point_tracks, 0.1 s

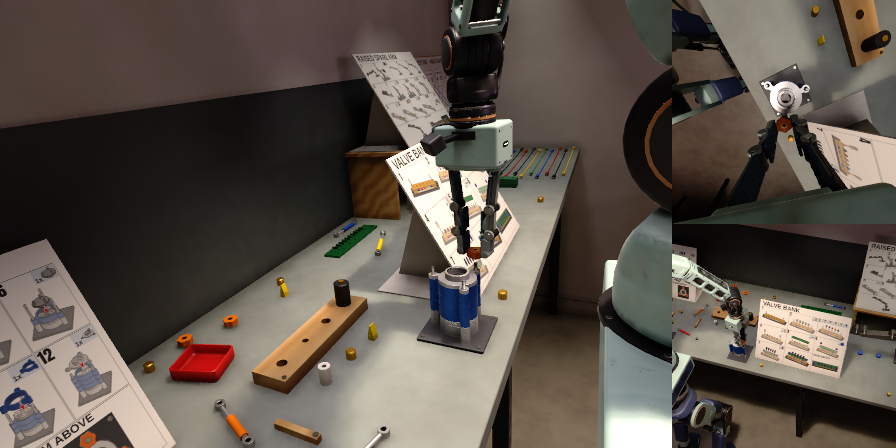R 217 27 689, 12 94 31, -75 -12 65, 25. Base. Camera 411, -12 -94 -31
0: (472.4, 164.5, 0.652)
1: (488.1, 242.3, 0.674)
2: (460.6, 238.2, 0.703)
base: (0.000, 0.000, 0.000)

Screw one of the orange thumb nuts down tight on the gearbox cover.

0: (472.4, 169.1, 0.654)
1: (480.3, 245.3, 0.684)
2: (468.1, 243.4, 0.697)
